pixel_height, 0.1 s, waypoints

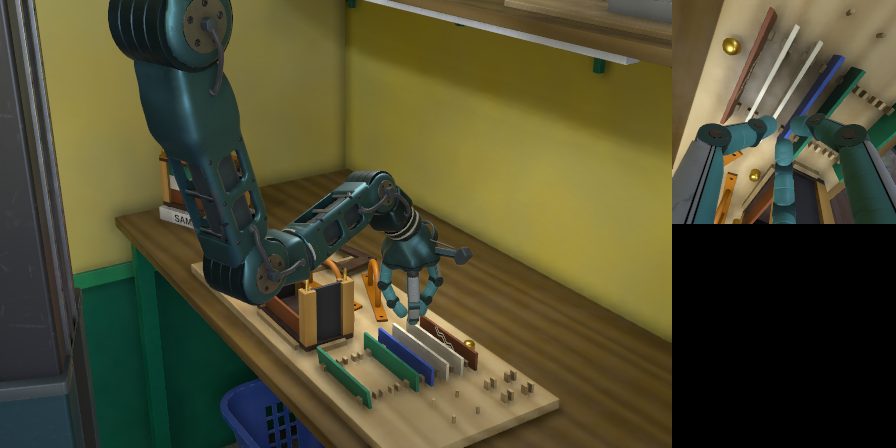R 120 705 1285, 5 100 3, -86 6 -51, 17, tips 0 -17 153, 14 8 152, -14 8 153. Base. Camera 813, 0 39 92, 100 1 0

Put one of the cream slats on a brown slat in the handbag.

R416328078500500499500t500499500i500500500m500500500 B500500500
